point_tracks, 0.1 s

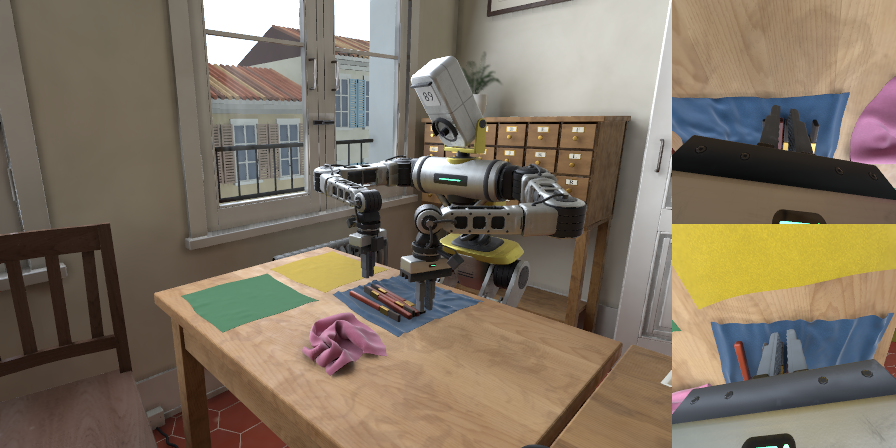R 92 140 1201, 1 97 24, 71 -18 68, 10. L 209 192 989, 1 97 24, -93 9 -35, 12. Base. Camera 1210, -1 -97 -24
0: (367.2, 231.4, 1.172)
1: (363.4, 273.1, 1.190)
2: (370.3, 270.4, 1.211)
10: (425.6, 255.7, 0.960)
11: (417.4, 305.1, 0.983)
12: (429.2, 302.9, 0.995)
base: (0.000, 0.000, 0.000)

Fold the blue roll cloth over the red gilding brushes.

0: (364.6, 230.1, 1.165)
1: (361.4, 272.3, 1.182)
2: (367.1, 269.2, 1.206)
10: (423.0, 254.5, 0.955)
11: (414.1, 303.8, 0.980)
12: (427.4, 302.3, 0.987)
